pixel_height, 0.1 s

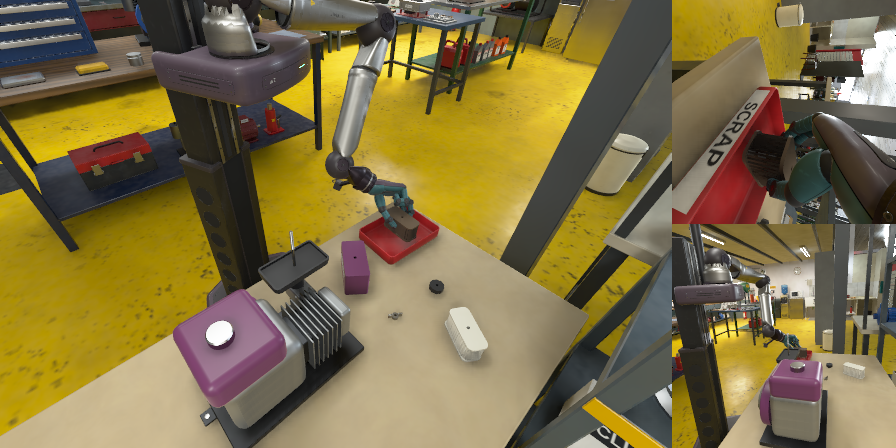R 191 609 705, 45 68 -58, 79 0 61, 39, tips 15 17 124, 24 71 125, 6 71 125, -10 43 56, -22 41 51. Base. Camera 674, 1 67 75, 100 -1 0

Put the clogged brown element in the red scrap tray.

R399224046500500500486t502523495i499488497m500489496r500499500l501500500 B500500500
